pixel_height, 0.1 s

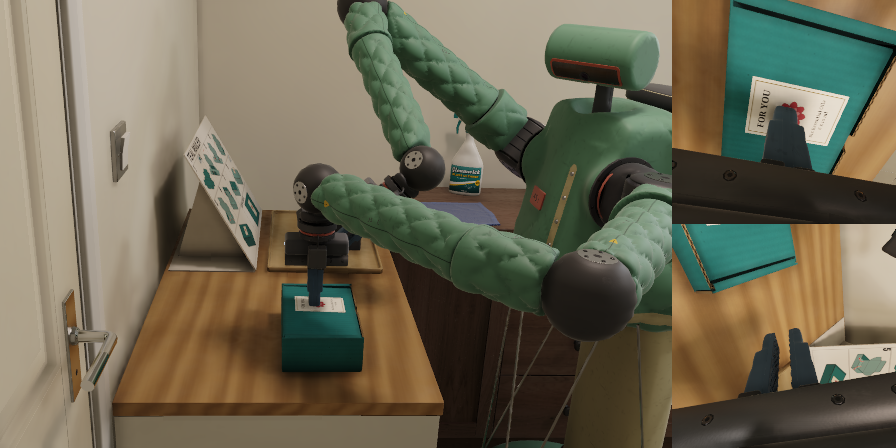R 36 508 1349, -70 71 -5, -71 -71 -5, 12. L -16 570 1201, 0 100 0, 100 0 8, 0. Camera 647, 1 33 94, 100 -4 0

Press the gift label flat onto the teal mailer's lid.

R342238139 L320295081
